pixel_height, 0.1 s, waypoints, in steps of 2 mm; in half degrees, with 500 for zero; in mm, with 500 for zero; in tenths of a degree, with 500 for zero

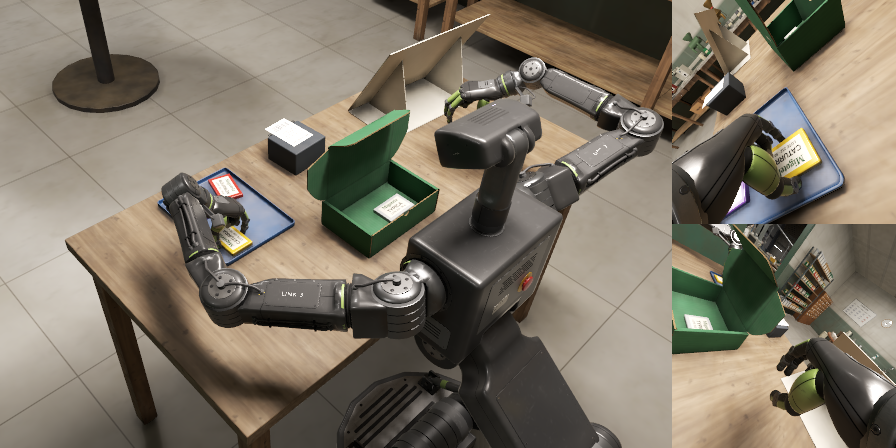R 372 962 1431, -33 94 4, -94 -33 8, 30, tips 15 24 125, 24 69 125, 6 70 125, -10 40 67, -21 39 60. L -201 1103 1104, 0 100 1, -72 1 -70, 38, tips 15 -10 124, 15 -82 125, 6 -44 64, -10 -40 58, -21 -40 52. Base. Camera 1921, 3 69 72, 100 -5 0

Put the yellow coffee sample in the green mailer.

R457119479500499500501t500500500i501501500m500501501r500500500l500500500 L228231419500500500486t501484498i501513499m500499499r499499499l500499500 B500500500
